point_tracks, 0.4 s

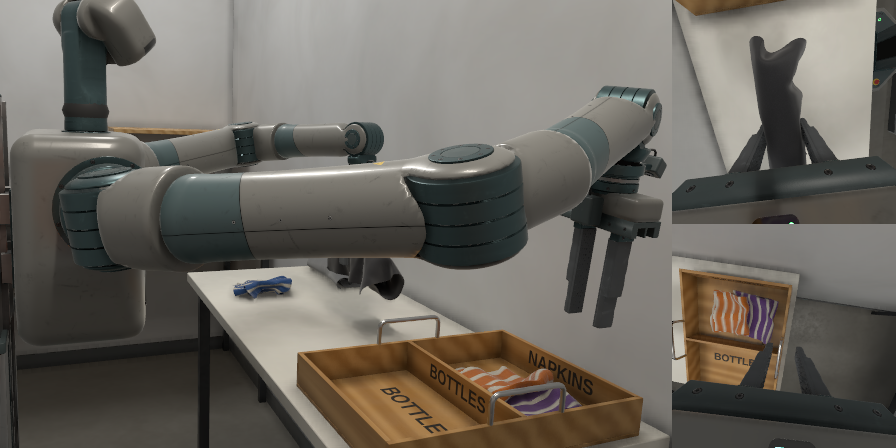R 338 116 861, -8 97 24, 39 25 -89, 42. L 48 75 1405, -3 99 16, -92 3 -40, 56. Base. Camera 445, 4 -99 -16
0: (603.3, 222.9, 0.832)
1: (570.9, 301.6, 0.888)
2: (605.1, 318.5, 0.833)
10: (359.3, 202.7, 1.386)
11: (341.1, 258.1, 1.390)
12: (372.6, 256.2, 1.420)
base: (0.000, 0.000, 0.000)

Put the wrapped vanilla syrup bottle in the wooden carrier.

0: (603.2, 222.9, 0.832)
1: (570.9, 301.7, 0.888)
2: (605.0, 318.5, 0.833)
10: (354.3, 203.5, 1.317)
11: (337.3, 261.7, 1.322)
12: (366.3, 260.0, 1.349)
